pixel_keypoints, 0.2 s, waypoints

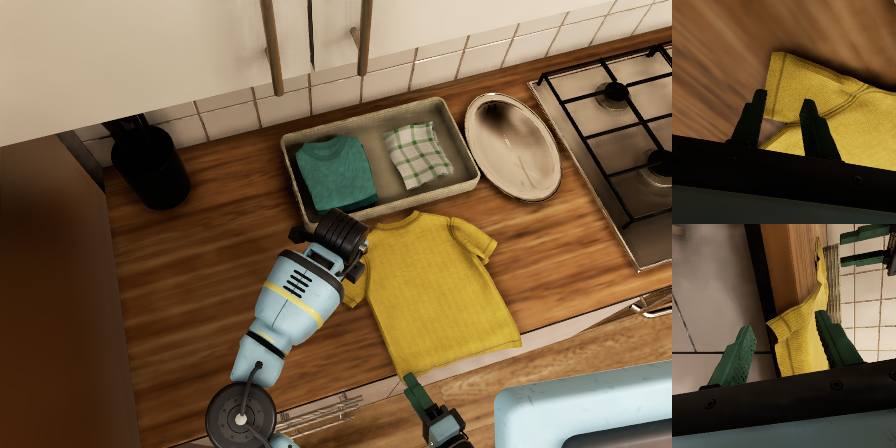R 144 314 1005, -47 -65 59, -13 -61 -78, 60. L 7 107 1028, -1 43 90, 61 -71 34, 34. Base. Camera 1944, 1 -42 -91

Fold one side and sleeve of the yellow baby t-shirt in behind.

R606813506570743508569718503 L503548506 B500500500
